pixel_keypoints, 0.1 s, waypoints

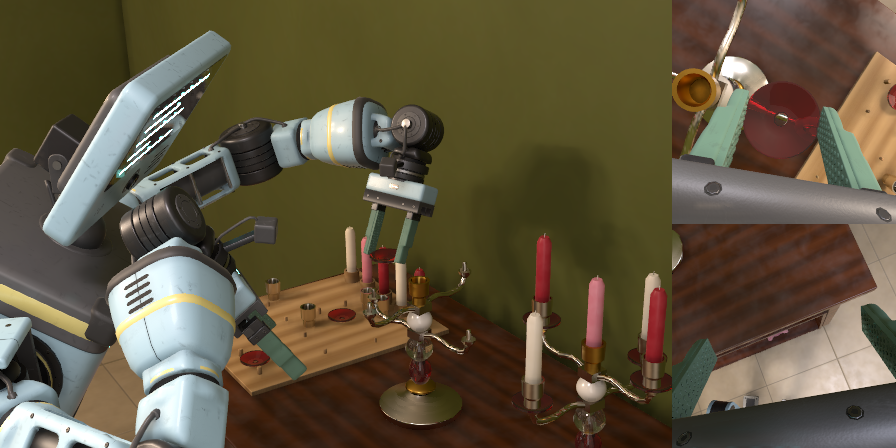R -68 142 1213, 57 67 48, 34 33 -88, 110. L 81 46 1679, -25 97 2, -77 -21 60, 52. Base. Camera 928, -4 -93 -37

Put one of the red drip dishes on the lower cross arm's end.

R378579501426643501457715500 L580429486546530486578544487 B500500500
